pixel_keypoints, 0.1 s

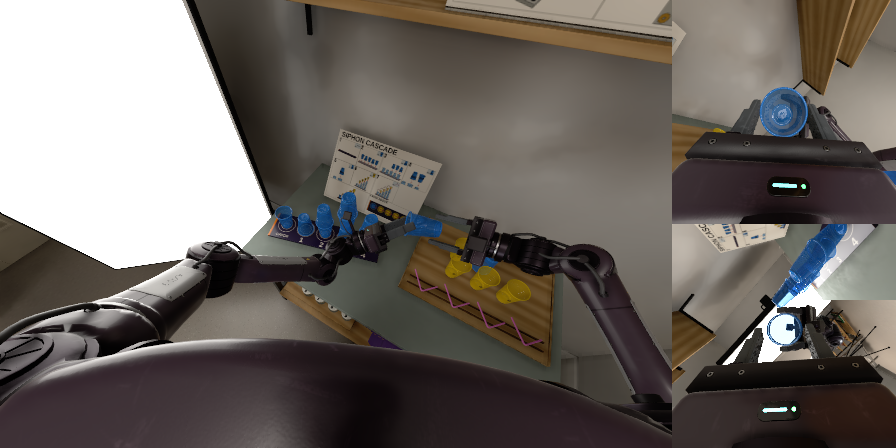R 270 15 598, -81 -27 52, -16 95 25, 60. L 196 -1 613, 90 -38 -22, -13 23 -96, 66. Base. Camera 1563, 0 -56 -83

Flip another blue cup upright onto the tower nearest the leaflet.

R652528500604485500596528500 L529521500571503507567493494 B500500500
